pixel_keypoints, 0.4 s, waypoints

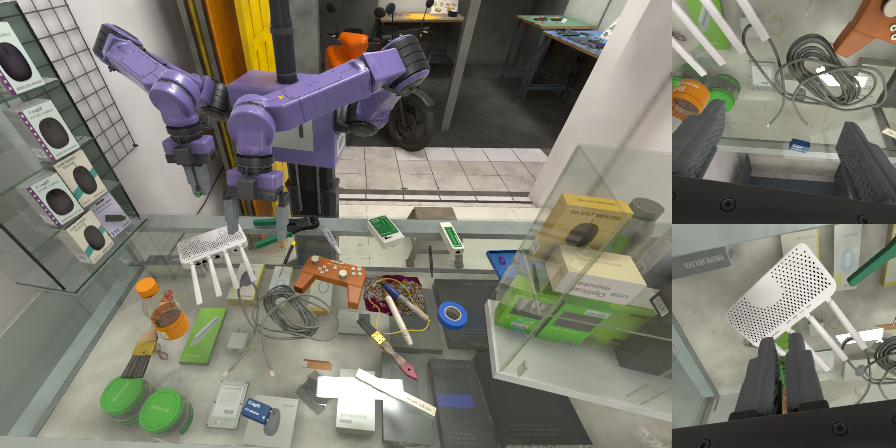R -322 -85 733, 0 83 56, 100 1 -3, 11. L -160 13 622, -7 92 38, 98 13 -14, 94. Base. Camera 1608, -1 -74 -67

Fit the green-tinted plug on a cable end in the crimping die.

R351372501361446501369446501 L419436504445532455403517516
